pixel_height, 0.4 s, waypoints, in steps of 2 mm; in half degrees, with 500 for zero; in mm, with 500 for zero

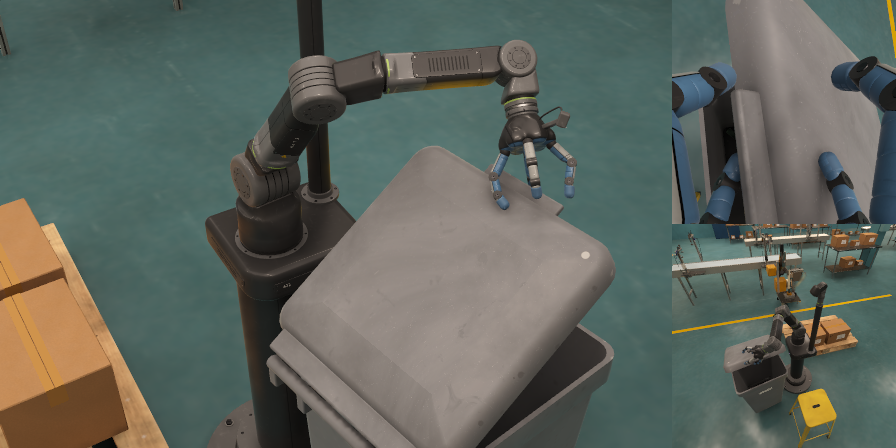R 324 1040 1375, 11 66 -74, -98 20 4, 98, tips 0 -57 146, 57 0 147, 0 57 147, -59 0 147. Camera 2183, -2 62 78, 100 4 0

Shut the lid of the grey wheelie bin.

R550228518478491518499t500500500i501500500m500500500r507501500
